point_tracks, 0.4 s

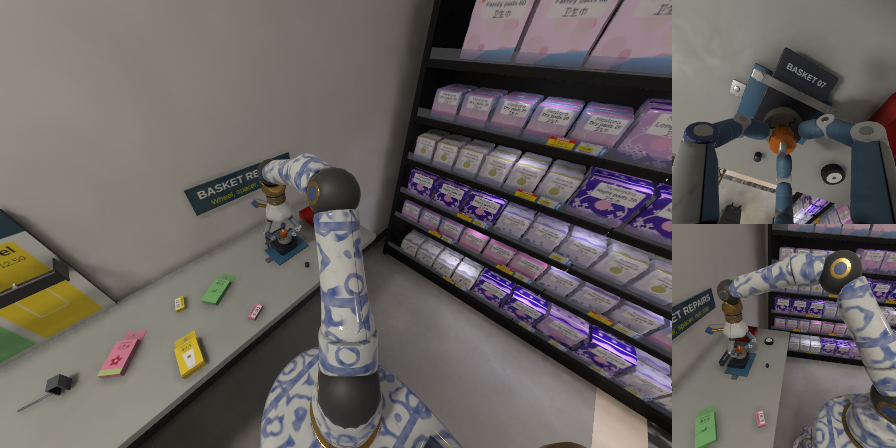R -191 35 822, 0 75 67, 74 -45 50, 36, tips 0 -26 132, 23 13 133, -23 13 132. Base. Camera 651, 0 -75 -66
0: (277.3, 206.6, 0.742)
1: (276.3, 236.2, 0.808)
2: (289.4, 229.0, 0.837)
3: (0.000, -0.026, 0.132)
4: (0.023, 0.013, 0.133)
5: (-0.023, 0.013, 0.132)
base: (0.000, 0.000, 0.000)

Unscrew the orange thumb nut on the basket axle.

0: (277.5, 206.7, 0.741)
1: (276.0, 231.7, 0.825)
2: (290.5, 233.8, 0.817)
5: (-0.023, 0.014, 0.132)
